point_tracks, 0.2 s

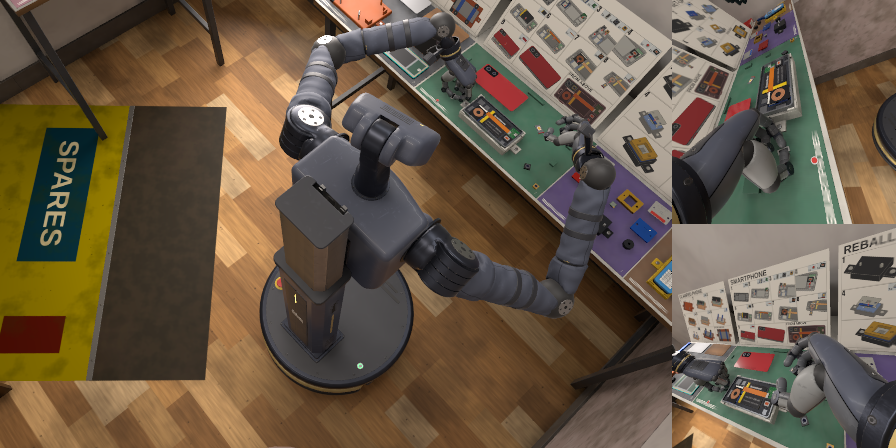R 545 -246 1441, -56 -31 76, 74 -61 29, 10, tips 18 29 106, 18 65 108, 7 44 74, -10 40 66, -22 39 59. L 342 -367 1663, -11 50 86, -86 -48 17, 0, tips 18 -36 106, 19 -55 108, 7 -44 66, -10 -41 59, -22 -41 53. Base. Camera 2164, 4 -40 -92
0: (593.7, 135.0, 1.350)
1: (546.8, 129.0, 1.437)
2: (554.2, 122.4, 1.446)
3: (0.018, 0.029, 0.106)
4: (0.018, 0.065, 0.108)
5: (0.007, 0.044, 0.074)
6: (-0.010, 0.040, 0.066)
7: (-0.022, 0.039, 0.059)
10: (464.8, 66.8, 1.560)
11: (449.0, 95.6, 1.664)
12: (455.2, 98.6, 1.661)
13: (0.018, -0.036, 0.106)
14: (0.019, -0.055, 0.108)
15: (0.007, -0.044, 0.066)
16: (-0.010, -0.041, 0.059)
17: (-0.022, -0.041, 0.053)
base: (0.000, 0.000, 0.000)

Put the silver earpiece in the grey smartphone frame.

0: (594.0, 135.2, 1.350)
1: (547.1, 129.2, 1.437)
2: (554.5, 122.7, 1.446)
3: (0.018, 0.029, 0.107)
4: (0.018, 0.064, 0.108)
5: (0.007, 0.044, 0.073)
7: (-0.021, 0.039, 0.059)
10: (464.9, 66.7, 1.559)
11: (448.9, 95.3, 1.664)
12: (455.5, 98.6, 1.660)
13: (0.018, -0.033, 0.106)
14: (0.018, -0.057, 0.108)
15: (0.007, -0.044, 0.067)
16: (-0.010, -0.041, 0.060)
17: (-0.021, -0.040, 0.054)
